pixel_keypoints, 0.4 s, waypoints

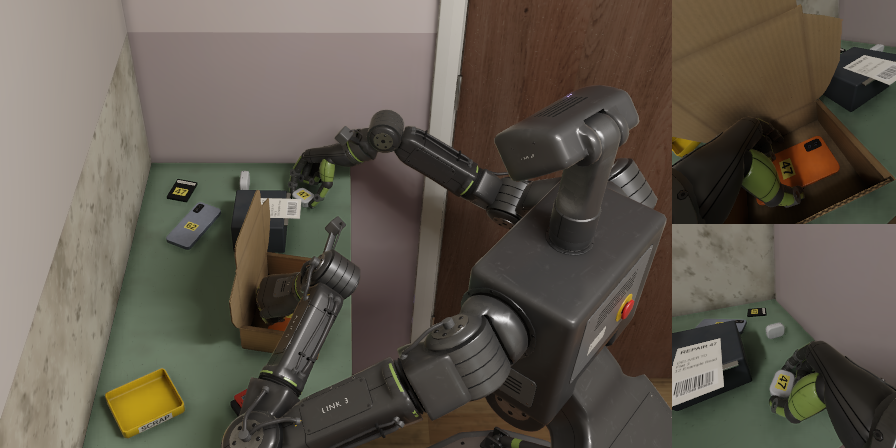R -64 -56 1823, -39 88 27, -73 -47 50, 22, tips 16 23 124, 16 77 125, 6 43 68, -10 40 60, -21 40 55. L -87 148 1596, 8 48 87, 98 12 -15, 48, tips 15 -3 124, 15 -90 125, 6 -43 74, -10 -40 66, -21 -39 60. Base. Camera 2001, 0 -72 -69

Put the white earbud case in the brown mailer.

R489371492472457494463447491t500518495i501480496m500500495r500501497l500501497 L443573493473621493432612493t500500500i500501500m500500499r500500500l500500500 B500500500
